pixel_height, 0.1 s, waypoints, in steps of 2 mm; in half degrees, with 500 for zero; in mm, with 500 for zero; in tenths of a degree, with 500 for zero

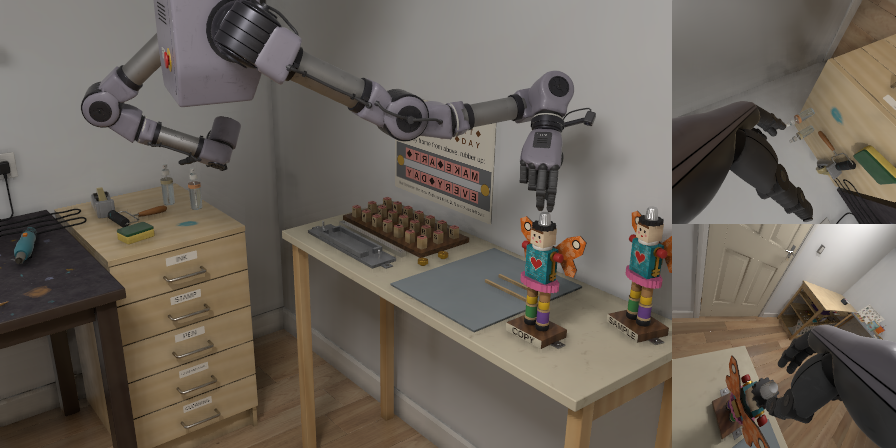R 411 535 1456, 0 100 0, -33 0 -94, 45, tips 15 17 124, 23 77 125, 5 77 125, -11 40 65, -27 37 59. L -416 631 2106, -84 42 33, -46 -24 -86, 96, tips 15 12 123, 26 -105 124, 5 -106 125, -16 -106 122, -40 -102 103. Base. Camera 1643, -1 37 93, 100 3 0

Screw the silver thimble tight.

R546197555500501500501t500501500i500500500m500500500r500500500l500500501 L195160506500500499500 B500500500
